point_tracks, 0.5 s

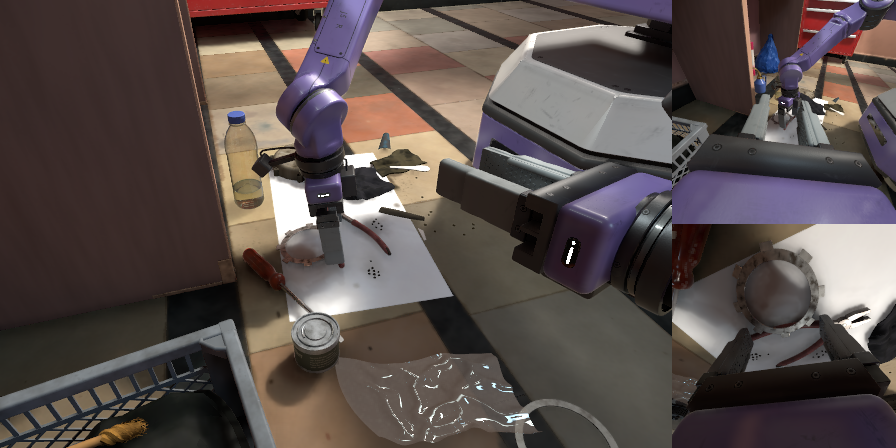R -4 17 692, 13 79 60, -3 -60 80, 94. L 111 -40 345, -57 -40 71, 82 -27 50, 40. Camera 454, -1 -80 -60
0: (321.2, 168.9, 0.621)
1: (333.3, 257.5, 0.647)
2: (331.7, 213.2, 0.738)
10: (634.0, 236.8, 0.260)
11: (497.5, 165.1, 0.360)
12: (447.9, 181.0, 0.330)

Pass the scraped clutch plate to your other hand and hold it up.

0: (313.4, 151.0, 0.625)
1: (321.7, 238.5, 0.654)
2: (321.5, 199.4, 0.739)
10: (634.2, 236.2, 0.260)
11: (497.6, 164.7, 0.360)
12: (448.0, 180.5, 0.330)
